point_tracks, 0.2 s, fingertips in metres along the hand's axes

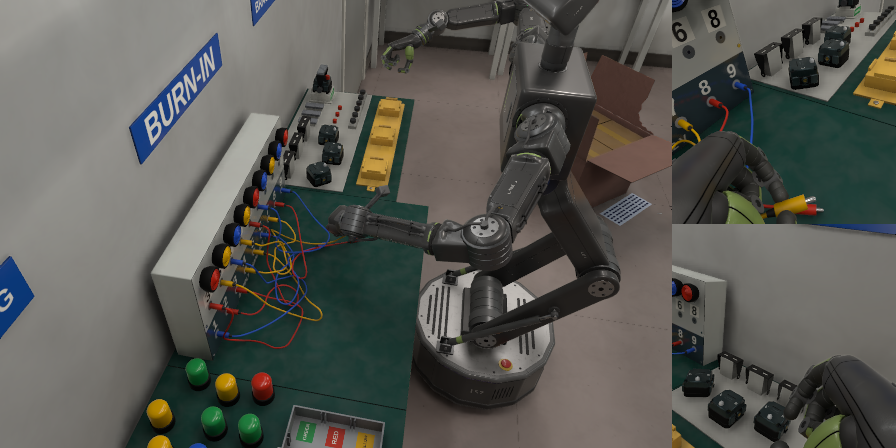R 191 -501 1735, -25 95 17, -95 -20 -24, 10, tips 18 29 106, 18 65 108, 7 43 74, -10 41 66, -21 39 59. L 53 17 1400, 34 44 83, 67 51 -54, 1, tips 18 -34 107, 19 -56 108, 7 -45 62, -10 -43 56, -22 -42 51. Base. Camera 1030, 1 -74 -67
0: (402.5, 34.9, 1.715)
1: (396.8, 72.9, 1.739)
2: (388.5, 70.4, 1.732)
3 thumb: (0.018, 0.029, 0.106)
4 index: (0.018, 0.065, 0.108)
5 middle: (0.007, 0.043, 0.074)
6 ring: (-0.010, 0.041, 0.066)
7 little: (-0.021, 0.039, 0.059)
10: (339.9, 208.4, 1.300)
11: (357.5, 231.4, 1.394)
12: (352.0, 227.3, 1.406)
13 thumb: (0.018, -0.034, 0.107)
14 index: (0.019, -0.056, 0.108)
15 middle: (0.007, -0.045, 0.062)
16 ring: (-0.010, -0.043, 0.056)
17 little: (-0.022, -0.042, 0.051)
base: (0.000, 0.000, 0.000)

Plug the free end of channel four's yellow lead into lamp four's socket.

0: (402.4, 34.9, 1.715)
1: (396.8, 72.9, 1.739)
2: (388.5, 70.5, 1.732)
4 index: (0.017, 0.065, 0.108)
6 ring: (-0.010, 0.040, 0.067)
10: (340.1, 206.6, 1.291)
11: (355.8, 227.3, 1.391)
12: (349.7, 224.0, 1.400)
13 thumb: (0.018, -0.043, 0.103)
14 index: (0.020, -0.048, 0.104)
15 middle: (0.007, -0.046, 0.062)
16 ring: (-0.010, -0.043, 0.055)
17 little: (-0.021, -0.041, 0.051)
